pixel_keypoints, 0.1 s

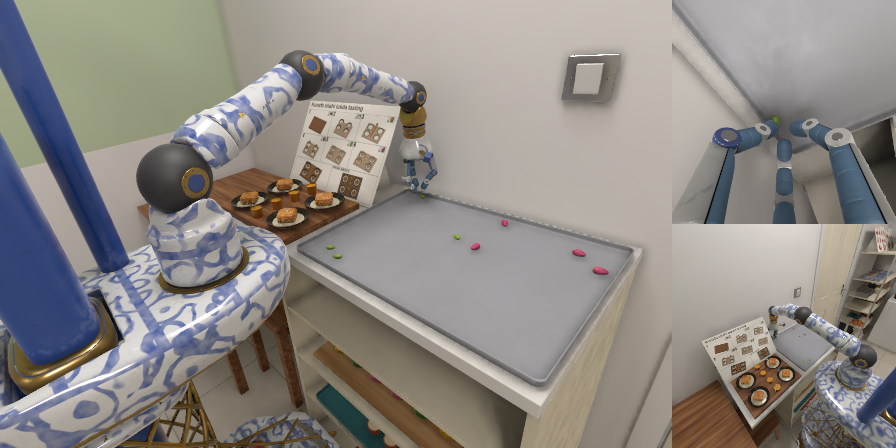R 239 -115 1053, 18 85 50, -92 -4 39, 16, tips 0 -16 146, 14 8 146, -14 8 146. Base. Camera 460, -11 -88 -46

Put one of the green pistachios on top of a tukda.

R581385512588443515578443511t500500500i500500500m500500500 B500500500
